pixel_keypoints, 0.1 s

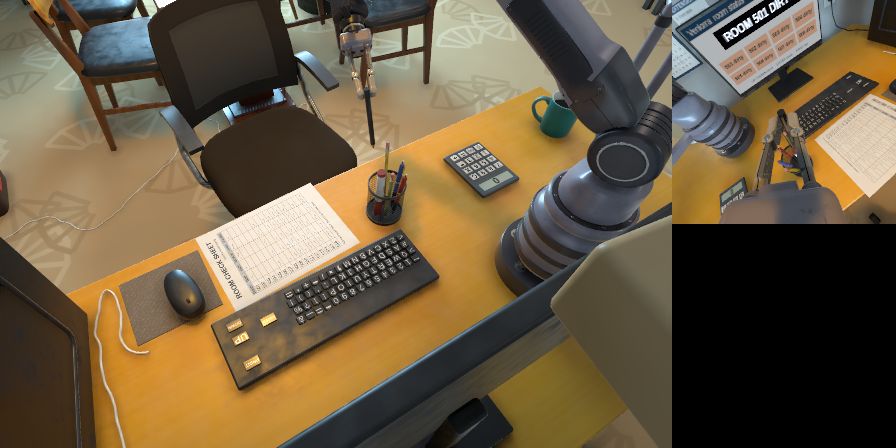R 51 -237 748, 17 97 -20, -98 18 4, 9. Camera 781, -1 -59 -80

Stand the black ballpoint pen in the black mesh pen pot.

R516207503534296503522299503
